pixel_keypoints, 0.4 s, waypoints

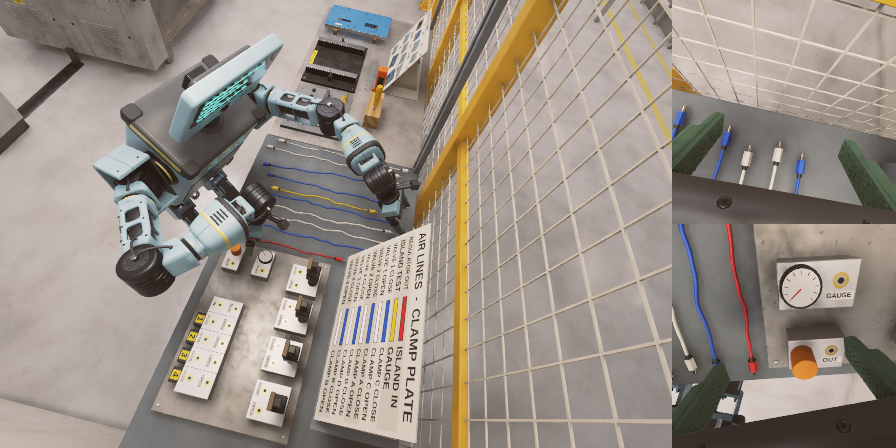R -266 38 1028, -29 50 82, -2 85 -53, 110. L 229 -18 1080, 51 54 67, -20 83 -52, 110. Base. Camera 1062, 11 -51 -85

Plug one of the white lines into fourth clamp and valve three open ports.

R424470543417479525410515543 L548467529562518527566477518 B500500500
